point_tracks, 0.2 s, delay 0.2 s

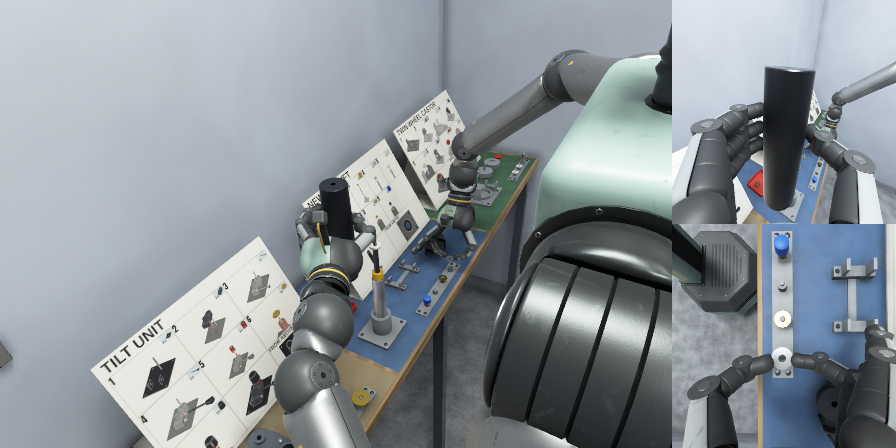R 305 92 1223, -11 97 20, -86 -20 47, 17, tips 0 -20 129, 23 91 138, 0 15 131, -23 94 136. L 2 -4 760, 7 -56 83, 99 -5 -12, 42, tips 0 31 144, 23 -28 146, 0 -29 146, -23 -29 146. Base. Camera 828, -12 -83 -54
0: (455.6, 213.8, 1.199)
1: (454.8, 258.9, 1.215)
2: (441.5, 255.7, 1.232)
3: (0.000, -0.020, 0.129)
4: (0.023, 0.091, 0.138)
5: (0.000, 0.015, 0.131)
6: (-0.023, 0.094, 0.136)
10: (330.1, 265.9, 0.660)
11: (354.6, 219.4, 0.756)
12: (317.6, 221.4, 0.763)
13: (0.000, 0.031, 0.144)
14: (0.023, -0.028, 0.146)
15: (0.000, -0.029, 0.146)
16: (-0.023, -0.029, 0.146)
base: (0.000, 0.000, 0.000)

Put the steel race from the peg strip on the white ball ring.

0: (450.8, 200.7, 1.130)
1: (442.5, 247.9, 1.145)
2: (434.6, 245.2, 1.158)
3: (0.000, -0.018, 0.128)
4: (0.023, 0.088, 0.139)
5: (0.000, 0.011, 0.129)
6: (-0.023, 0.089, 0.139)
10: (330.3, 265.6, 0.659)
11: (350.4, 219.4, 0.756)
12: (322.2, 220.9, 0.762)
13: (0.000, -0.009, 0.127)
14: (0.023, -0.003, 0.138)
15: (0.000, -0.005, 0.139)
16: (-0.023, -0.003, 0.137)
